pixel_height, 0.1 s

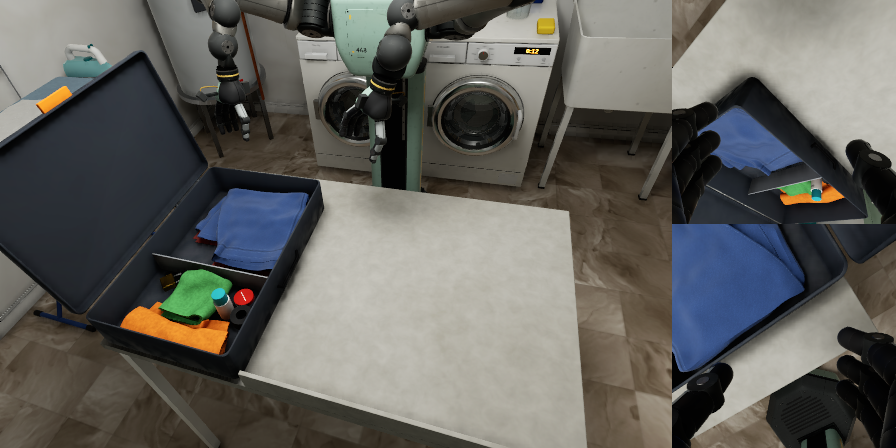R -357 635 1061, -7 97 -22, -66 12 74, 80, tips 0 -49 145, 23 48 147, 0 49 147, -23 49 147. L 2 606 900, -36 93 -7, 46 12 -88, 97, tips 0 58 145, 23 -57 147, 0 -57 147, -23 -57 147. Base. Camera 853, -7 70 71, 99 10 0

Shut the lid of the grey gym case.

R238126224492515498509t500495500i500504500m500504500r500504500 L367141250500503500502t500501500i500499500m500499500r500499500 B500500500
